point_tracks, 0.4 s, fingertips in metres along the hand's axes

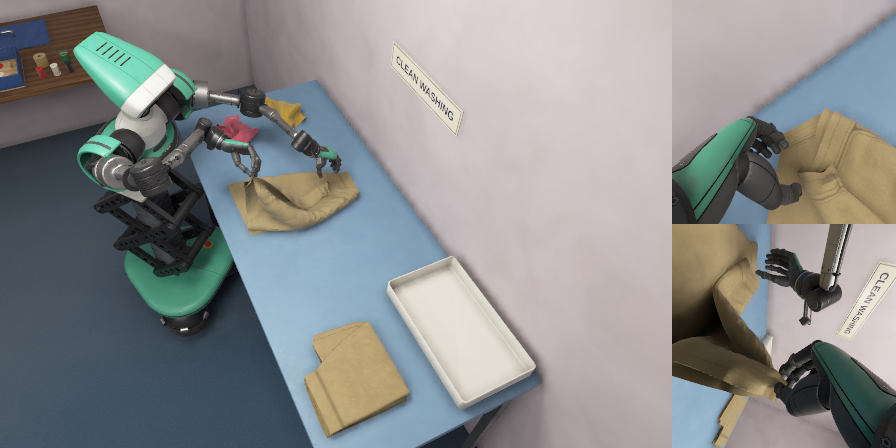R -295 -175 1769, 37 92 -14, 90 -32 29, 0, tips 18 46 121, 22 62 126, 4 59 126, -12 53 122, -27 55 110. L -31 -204 2016, -2 64 77, -86 38 -34, 51, tips 15 -14 124, 21 -80 125, 4 -80 126, -13 -80 121, -28 -82 109. Base. Camera 2320, 2 -63 -77
0: (238.0, 141.3, 1.786)
1: (247.1, 173.3, 1.766)
2: (252.6, 171.6, 1.772)
3 thumb: (0.018, 0.046, 0.121)
4 index: (0.022, 0.062, 0.126)
5 middle: (0.004, 0.059, 0.126)
6 ring: (-0.012, 0.053, 0.122)
7 little: (-0.027, 0.055, 0.110)
10: (327.5, 148.6, 1.924)
11: (319.4, 174.5, 2.004)
12: (335.0, 168.3, 2.028)
13 thumb: (0.015, -0.014, 0.124)
14 index: (0.021, -0.080, 0.125)
15 middle: (0.004, -0.080, 0.126)
16 ring: (-0.013, -0.080, 0.121)
17 little: (-0.028, -0.082, 0.109)
base: (0.000, 0.000, 0.000)

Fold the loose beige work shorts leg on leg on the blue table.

0: (237.9, 141.3, 1.786)
1: (247.0, 173.2, 1.766)
2: (252.5, 171.6, 1.772)
3 thumb: (0.020, 0.070, 0.108)
4 index: (0.020, 0.039, 0.117)
5 middle: (0.004, 0.049, 0.121)
10: (325.8, 156.5, 1.923)
11: (317.1, 182.2, 2.003)
12: (333.9, 175.7, 2.028)
13 thumb: (0.015, -0.012, 0.124)
14 index: (0.021, -0.082, 0.125)
15 middle: (0.004, -0.082, 0.126)
16 ring: (-0.013, -0.082, 0.121)
17 little: (-0.028, -0.084, 0.109)
